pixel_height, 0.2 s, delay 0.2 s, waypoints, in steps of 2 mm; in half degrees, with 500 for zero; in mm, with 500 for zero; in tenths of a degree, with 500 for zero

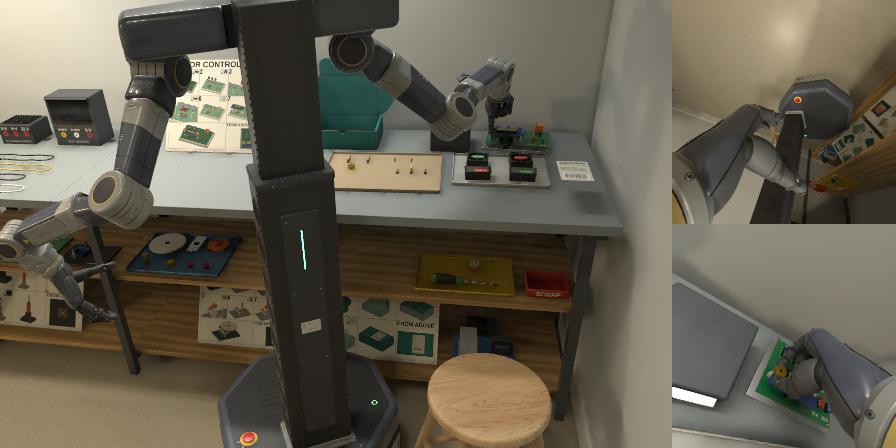R 440 680 1741, 0 100 2, 32 -2 95, 7, tips 15 31 125, 16 61 126, 6 45 70, -10 41 63, -22 40 57. L -576 797 1132, 77 38 52, 7 -85 52, 96, tips 15 12 123, 21 -106 124, 4 -106 125, -13 -107 122, -28 -104 102. Base. Camera 1545, -3 50 87, 100 6 0

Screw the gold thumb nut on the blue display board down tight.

R491125433498500500507t497496499i501505500m500500499r500500500l500500500 L109289374501501500500 B500500500
